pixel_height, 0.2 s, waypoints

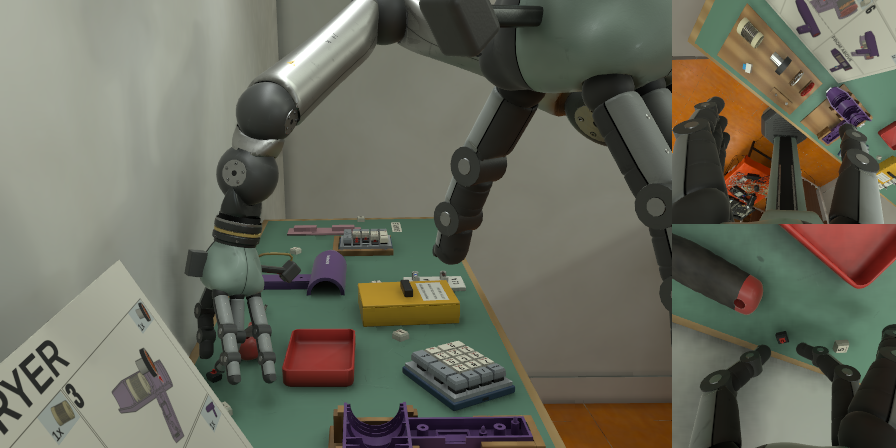R -164 370 791, -22 97 -14, 55 0 -84, 29, tips 0 -25 145, 23 102 129, 0 22 147, -23 102 129. L 108 104 309, 0 100 0, -59 0 81, 126, tips 0 76 145, 23 -74 147, 0 -74 147, -23 -74 147. Base. Camera 407, -1 25 97, 100 2 0

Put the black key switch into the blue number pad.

R214363023500501500491t500504500i500501500m500496500r500501500 L564267303 B500500500
